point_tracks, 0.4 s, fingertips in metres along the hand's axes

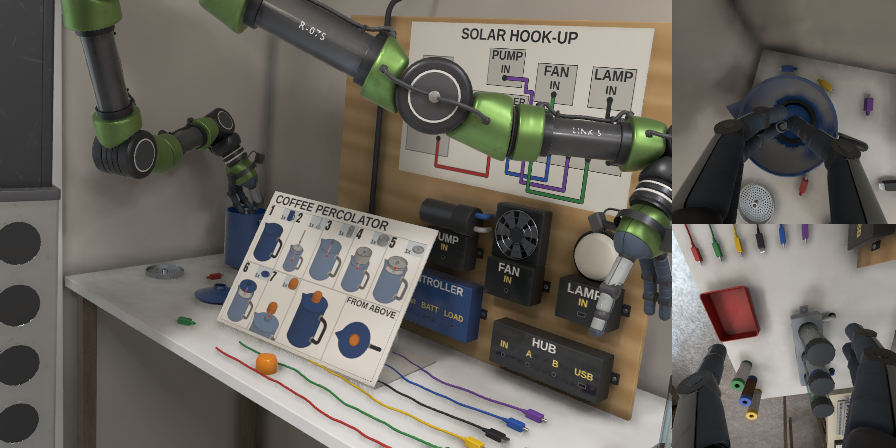R 396 124 1040, -7 97 24, 78 -9 62, 126, tips 0 -75 146, 12 74 147, -12 74 147. L -229 -42 1995, 6 75 66, 78 38 -50, 3, tips 0 12 145, 12 -5 145, -12 -11 148. Base. Camera 1382, 7 -97 -22
0: (643.0, 229.2, 1.012)
1: (597.1, 324.5, 0.996)
2: (656.7, 306.5, 1.085)
3 thumb: (0.000, -0.075, 0.146)
4 index: (0.012, 0.074, 0.147)
5 middle: (-0.012, 0.074, 0.147)
10: (240.4, 169.9, 1.916)
11: (249.8, 208.5, 1.989)
12: (243.6, 205.3, 2.001)
13 thumb: (0.000, 0.012, 0.145)
14 index: (0.012, -0.005, 0.145)
15 middle: (-0.012, -0.011, 0.148)
base: (0.000, 0.000, 0.000)

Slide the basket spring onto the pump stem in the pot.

0: (643.1, 228.9, 1.012)
1: (596.9, 324.1, 0.996)
2: (656.6, 306.4, 1.085)
10: (240.0, 174.9, 1.919)
11: (249.1, 213.1, 1.993)
12: (243.6, 210.2, 2.003)
13 thumb: (0.000, 0.007, 0.144)
15 middle: (-0.012, -0.003, 0.145)
